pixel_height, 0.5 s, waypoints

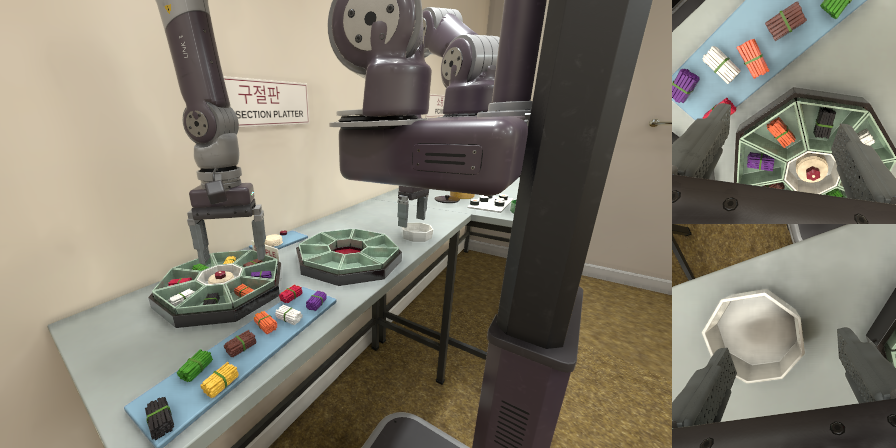R 228 306 898, -2 100 0, -73 -1 -69, 91. L -196 222 498, 0 100 0, -100 0 -8, 91. Base. Camera 372, -1 33 94, 100 4 0

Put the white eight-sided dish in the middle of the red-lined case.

R417218061501503499500 L232252150500500500500 B500500500
